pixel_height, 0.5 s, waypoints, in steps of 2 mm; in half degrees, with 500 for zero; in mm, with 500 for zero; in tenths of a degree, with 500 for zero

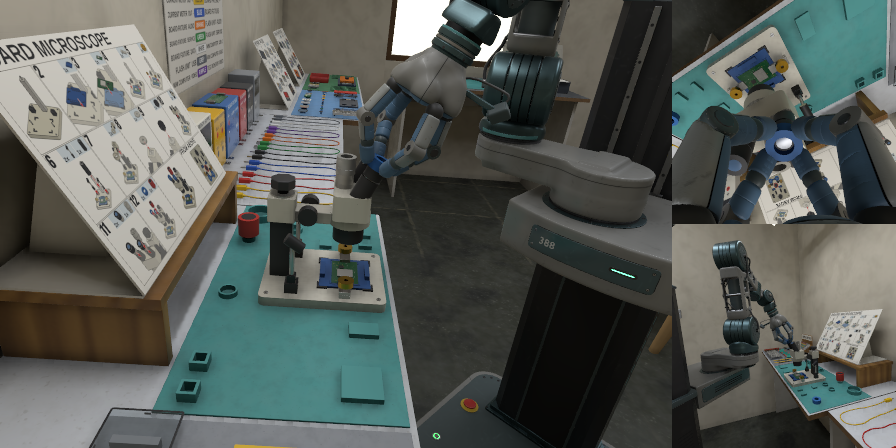R 82 199 636, -43 90 0, -87 -42 -25, 28, tips 0 -23 156, 23 0 156, 0 24 157, -24 0 156. Base. Camera 1215, 3 43 90, 100 -7 0

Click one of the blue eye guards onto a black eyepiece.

R385156509500500500485t500529483i459500470m499457468r542500469 B500500500
